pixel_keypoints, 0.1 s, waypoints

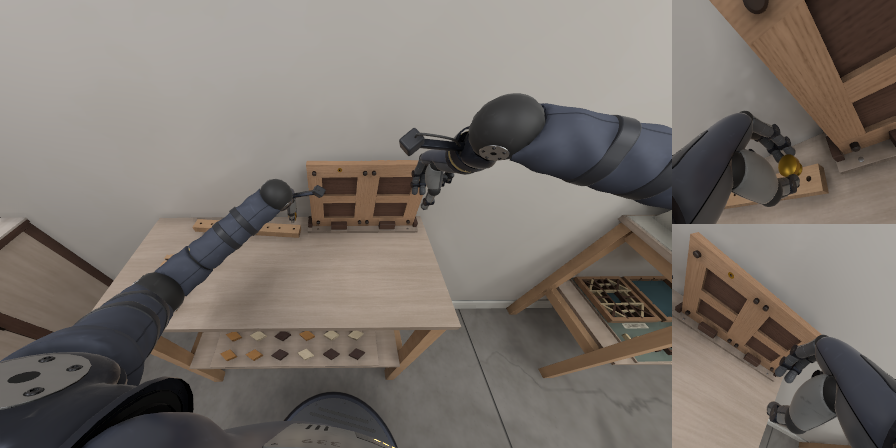R 185 -59 485, 0 68 74, -1 -74 68, 32, tips 15 24 124, 24 70 125, 6 70 126, -10 40 66, -22 39 60. L -144 -32 740, 0 61 79, 20 78 -60, 20, tips 15 -28 125, 24 -63 126, 6 -64 125, -10 -40 59, -21 -40 54. Base. Head 12 47. Camera 616, 0 -68 -73

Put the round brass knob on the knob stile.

R604379496588468504582447494t500501500i501500500r500500500l500500500 L449447416460480463458469443t502482495i498511496m500508497r500499498l500500498 B500500499 E501500
